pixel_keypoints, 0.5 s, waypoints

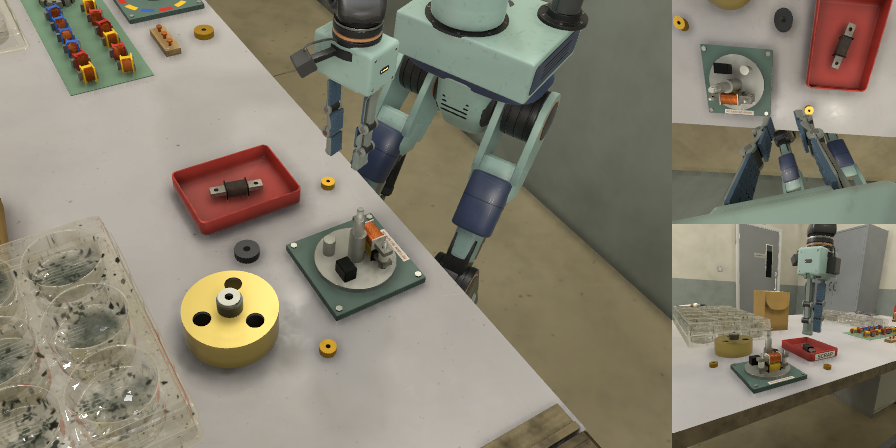R 16 -112 991, -6 70 71, -76 -49 42, 36. Base. Camera 755, 5 -70 -71

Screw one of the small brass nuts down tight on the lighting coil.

R496302592508405590477388580 B500500500
